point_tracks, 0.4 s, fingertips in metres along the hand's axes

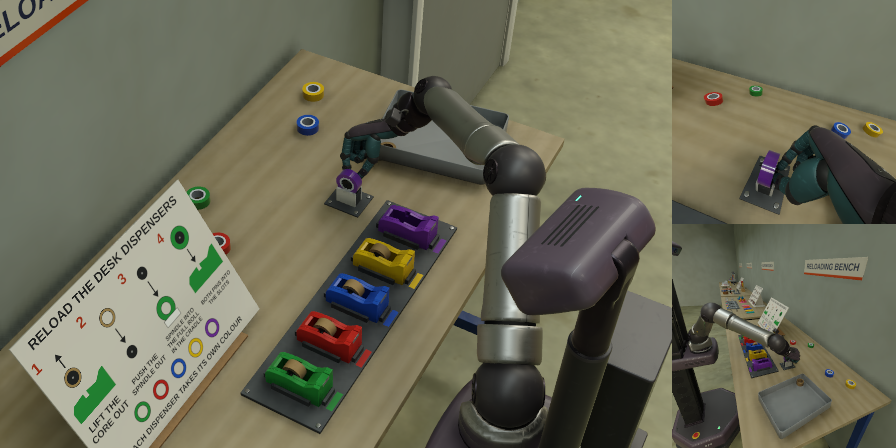R 37 -102 2028, -23 89 38, -85 -38 37, 0, tips 15 37 123, 16 56 124, 7 43 72, -10 40 64, -21 39 58. Base. Camera 1440, 0 -70 -72
0: (367.5, 118.2, 1.982)
1: (357.4, 174.9, 2.024)
2: (349.0, 171.4, 2.031)
3 thumb: (0.015, 0.037, 0.123)
4 index: (0.016, 0.056, 0.124)
5 middle: (0.007, 0.043, 0.072)
6 ring: (-0.010, 0.040, 0.064)
7 little: (-0.021, 0.039, 0.058)
base: (0.000, 0.000, 0.000)

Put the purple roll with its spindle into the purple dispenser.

0: (367.3, 118.2, 1.981)
1: (358.1, 175.2, 2.023)
2: (348.2, 171.1, 2.032)
3 thumb: (0.015, 0.033, 0.125)
4 index: (0.016, 0.060, 0.126)
5 middle: (0.007, 0.043, 0.073)
6 ring: (-0.010, 0.040, 0.066)
7 little: (-0.021, 0.039, 0.059)
